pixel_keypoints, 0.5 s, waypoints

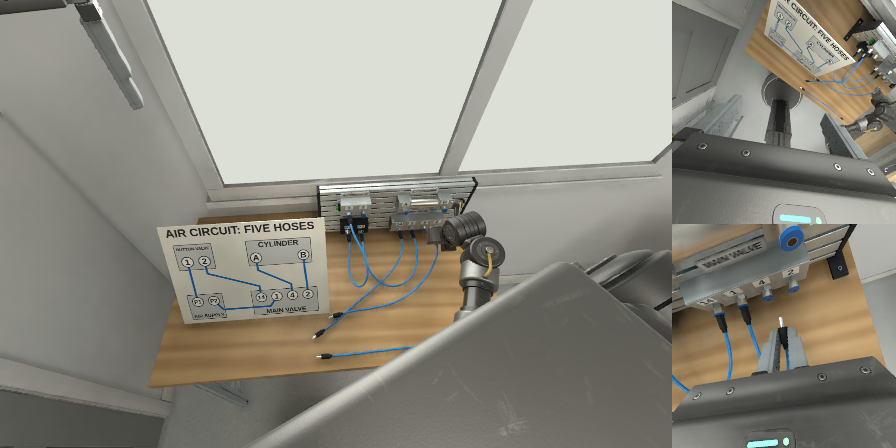R 320 50 880, 3 18 98, 100 -1 -3, 12. L -255 -107 254, 0 63 78, 89 -35 29, 110. Base. Head -27 51. Camera 808, 0 -63 -78

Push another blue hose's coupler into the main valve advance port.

R606511553588520544594519547 L103092501 B501500500 E500499
